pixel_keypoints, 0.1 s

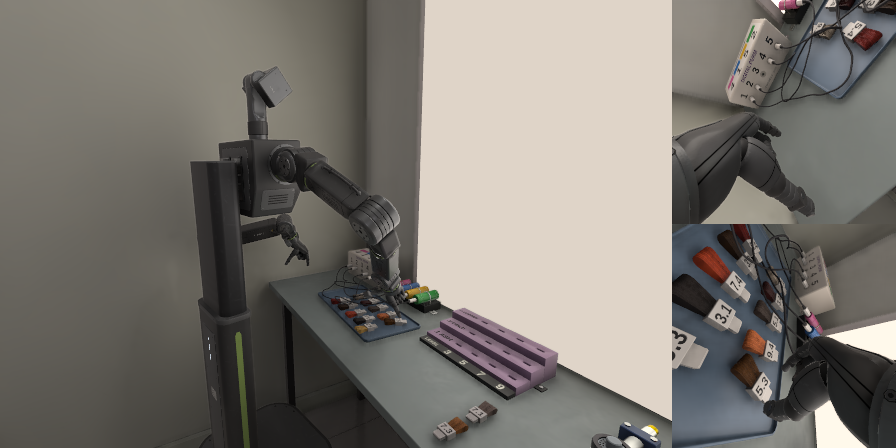R 213 300 1170, 39 91 16, 4 -19 98, 29, tips 12 11 104, 12 68 105, 5 36 62, -8 34 56, -18 33 50. L -168 174 1483, -28 89 36, -89 -10 -44, 61, tips 12 10 103, 12 -90 104, 6 -37 63, -9 -34 55, -18 -33 49. Base. Camera 574, -2 -98 -19

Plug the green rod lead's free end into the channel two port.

R548592504561642508559633500t500500500i500500500m500500499l501500500 L467522500452557500469558500t500500500i500500500m500500500r500500500l501500499 B500500500
